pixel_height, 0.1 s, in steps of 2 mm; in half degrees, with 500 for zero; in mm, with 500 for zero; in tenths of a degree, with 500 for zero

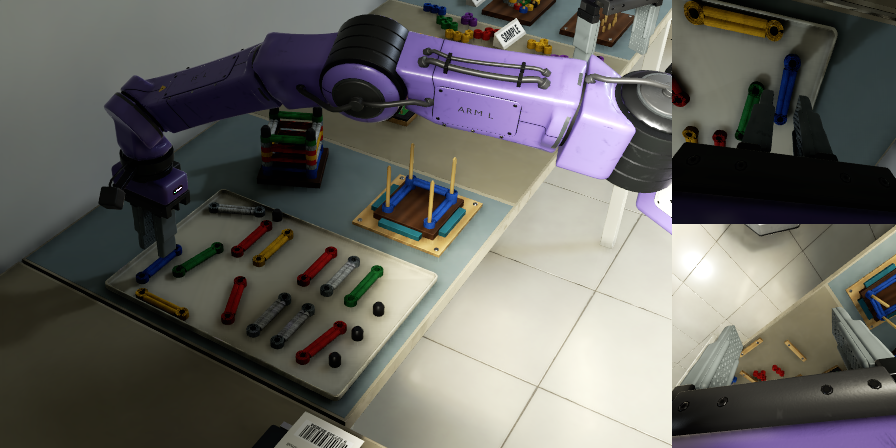R 388 580 1132, 0 100 0, -88 0 -48, 94. L -252 791 966, -3 100 -2, -85 -1 53, 23. Base. Camera 1622, 0 62 79, 100 0 0

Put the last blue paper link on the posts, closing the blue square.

R610050521 L156241415500500501500 B500500500
